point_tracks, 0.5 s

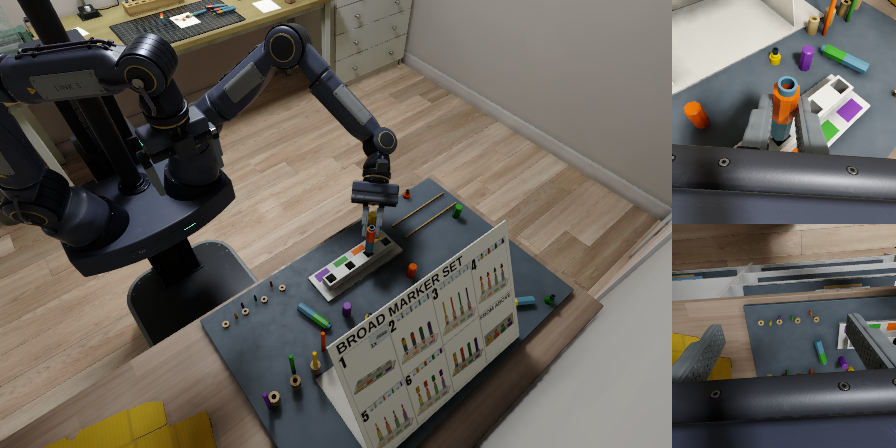R -279 -95 757, -2 62 79, 77 -49 40, 110. L 84 22 950, -11 98 -14, -99 -10 6, 19. Base. Camera 1726, 2 -62 -78
0: (169.7, 121.7, 0.663)
1: (156.7, 188.6, 0.731)
2: (219.5, 158.7, 0.783)
10: (374.7, 183.6, 0.966)
11: (361.8, 231.3, 0.951)
12: (378.2, 233.0, 0.949)
base: (0.000, 0.000, 0.000)

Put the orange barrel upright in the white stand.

0: (169.7, 121.7, 0.663)
1: (156.8, 188.6, 0.731)
2: (219.6, 158.7, 0.783)
10: (374.2, 186.2, 0.971)
11: (361.9, 233.8, 0.956)
12: (377.0, 235.4, 0.954)
